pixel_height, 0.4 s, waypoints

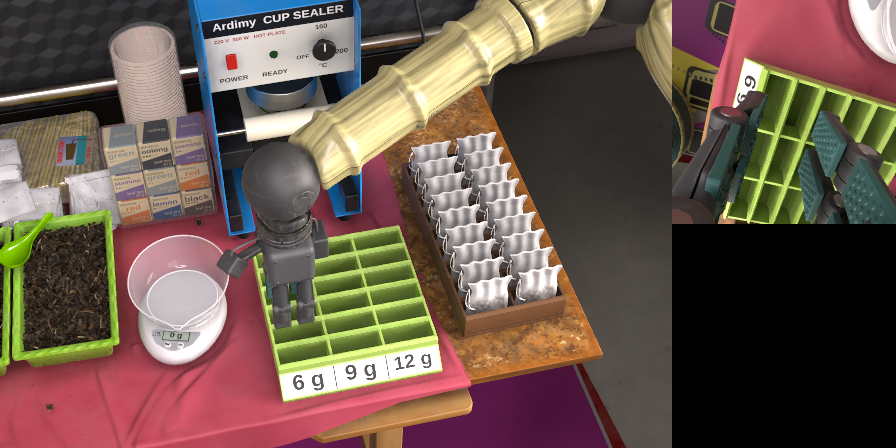R -82 1117 874, -1 100 7, -23 -7 97, 36. Base. Camera 1274, -2 74 67, 100 2 0

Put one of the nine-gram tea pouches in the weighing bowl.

R400277142493498500500 B500500500
